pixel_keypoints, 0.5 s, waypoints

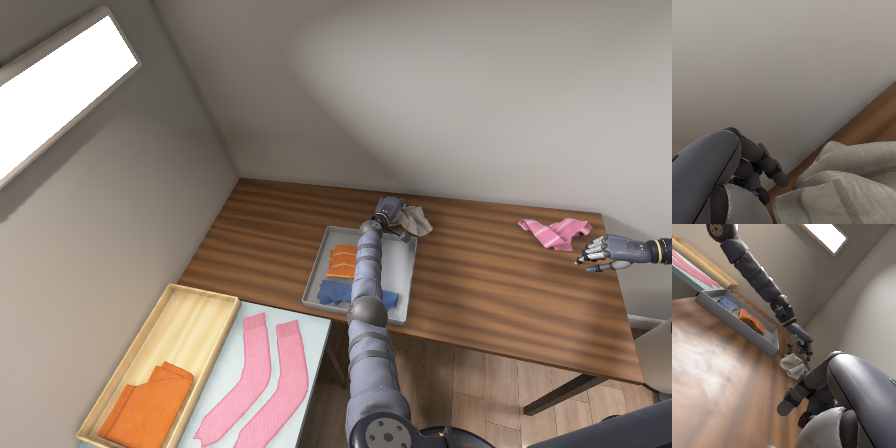R 689 115 916, -39 44 81, -88 -44 -18, 17, tips 15 25 124, 15 69 126, 7 44 75, -10 40 66, -22 39 60. L 224 -42 1192, 35 14 92, -33 94 -2, 24, tips 15 -20 124, 15 -74 125, 6 -44 75, -10 -40 66, -21 -39 60. Base. Camera 972, -14 -61 -78

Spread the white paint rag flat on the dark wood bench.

R794536500752565501740555499t500500500i500500500m500500500r500500500l500500499 L554474502559489502562479501t501490499i501509499m500500498r500500499l501500499 B500500500
